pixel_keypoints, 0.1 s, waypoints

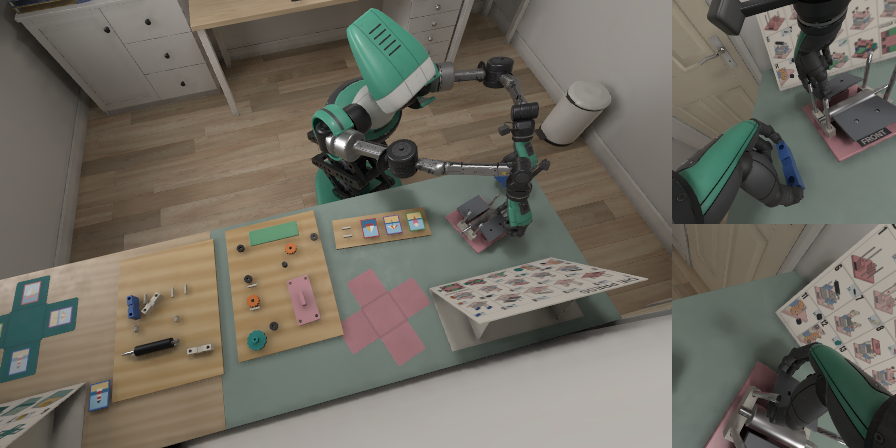R 551 -9 1039, -11 28 95, 51 84 -19, 53, tips 15 12 124, 24 80 125, 6 81 125, -10 43 56, -22 42 51. L 593 -159 1107, -18 54 83, -53 -76 38, 44, tips 15 -6 125, 15 -85 125, 6 -45 62, -10 -43 56, -22 -42 51. Base. Camera 1021, -4 -43 -90

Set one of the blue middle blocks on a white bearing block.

R692476500661483498672505501t502515499i499492500m500494499r500500500l501500501 L692393500664423497675437502t501469496i503530495m500501501r500500500l500500500 B500501501
